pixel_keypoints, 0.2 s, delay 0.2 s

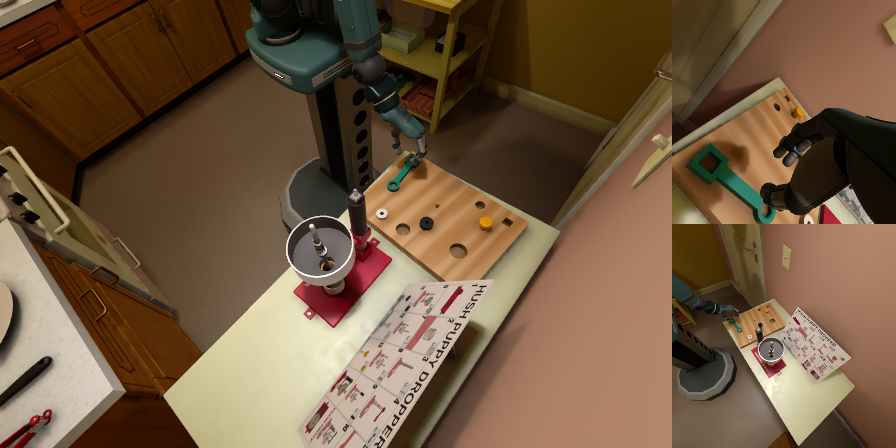R 188 -186 881, 7 62 78, 77 46 -44, 32, tips 16 24 123, 24 71 125, 7 70 124. Base. Camera 788, -11 -52 -85

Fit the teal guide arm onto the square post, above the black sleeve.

R577334509560385511579398511t499496501i500502500m500503501 B500500500
